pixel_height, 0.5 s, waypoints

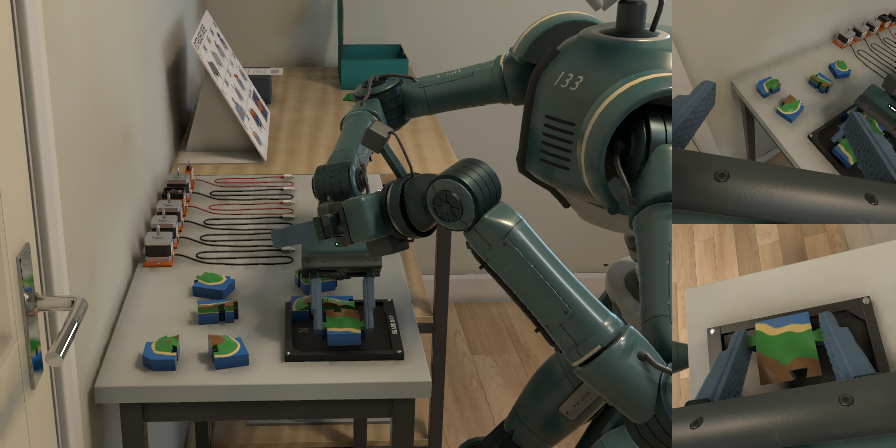R 13 630 1282, 4 74 -67, -100 0 -5, 58. L -19 427 1115, -72 40 57, 65 10 76, 110. Base. Camera 673, 0 35 94, 100 0 0

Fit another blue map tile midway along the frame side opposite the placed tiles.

R341327036501502501491 L317227246501500500500 B500500500
